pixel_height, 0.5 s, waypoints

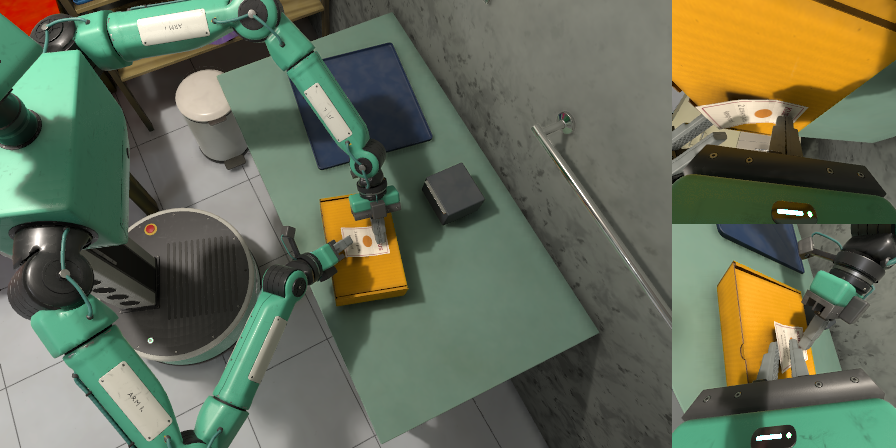R 16 1075 361, 60 53 60, 61 -79 10, 16. L 105 1093 382, 17 76 -62, 97 -2 25, 0. Base. Camera 1187, 0 93 36, 100 0 0

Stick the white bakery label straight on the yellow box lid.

R336260143499499501500 L379237091500501501505 B500500500
